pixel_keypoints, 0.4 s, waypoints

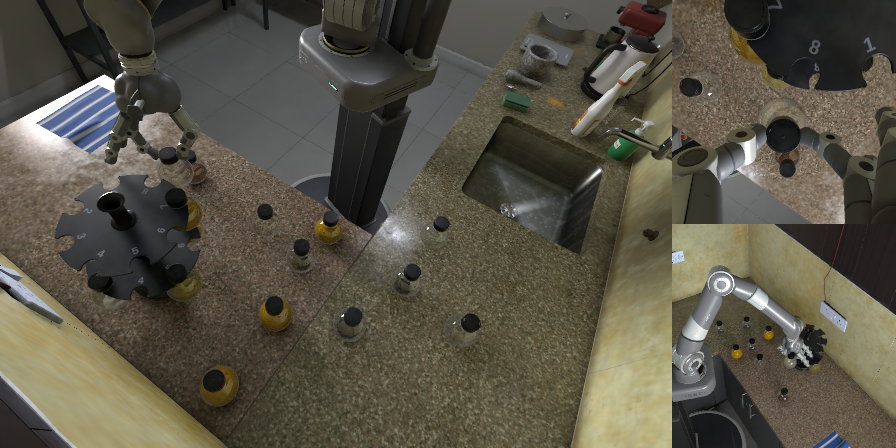R -366 -159 763, -8 70 71, -99 -1 -11, 33, tips 0 -30 175, 30 104 172, 0 26 178, -30 104 172. Camera 840, 10 -54 -83

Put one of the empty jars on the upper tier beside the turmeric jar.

R307316470334396472315396474t500514496i500493503m500478492r500495502
